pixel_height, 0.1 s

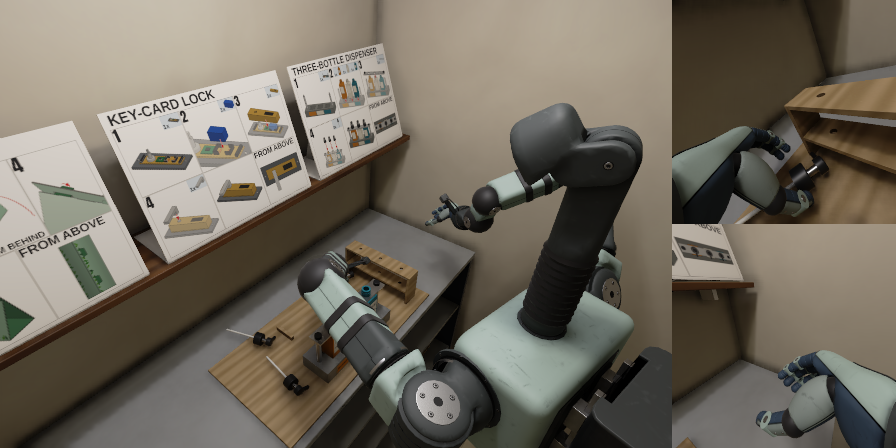R 281 637 968, -65 64 42, 54 -1 84, 46, tips 13 10 104, 17 69 105, 4 68 105, -10 69 102. L 9 817 934, 29 90 32, 47 15 -87, 52, tips 12 -7 104, 20 -72 105, 5 -71 105, -8 -34 55. Base. Camera 866, -1 56 83, 100 1 0

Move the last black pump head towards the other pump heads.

R432217229500500500499t500499500m500500500 L341275033500500500490t500494500i500505500m500505500r500500500 B500500500
